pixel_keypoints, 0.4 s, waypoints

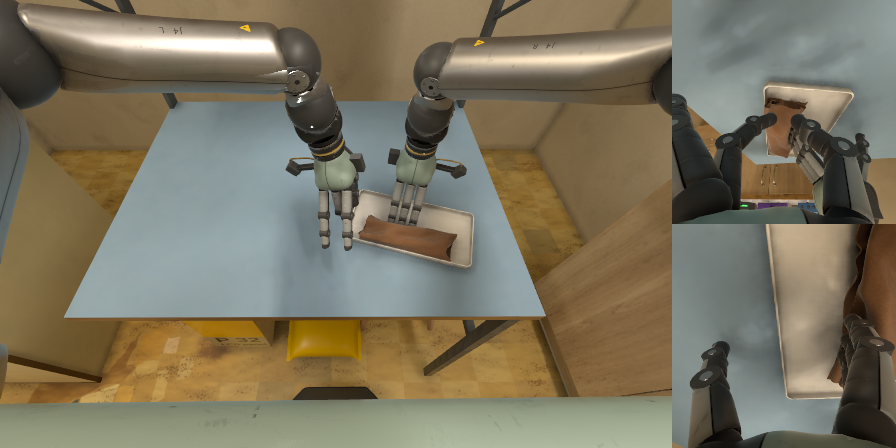R 167 -63 712, 2 56 83, -29 80 -53, 126, tips 0 -75 145, 23 74 146, 0 74 146, -23 74 146. L 32 -36 627, 30 61 73, 28 -79 55, 15, tips 0 17 145, 23 -102 130, 0 -16 147, -23 -103 129. Base. Camera 576, 0 -57 -82

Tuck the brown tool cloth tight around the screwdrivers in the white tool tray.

R580405503575428503564498503t500500500i500500500m500500500r500500500 L497407500518461503512484498t500500500i500500500m500500501r500500500 B500500500
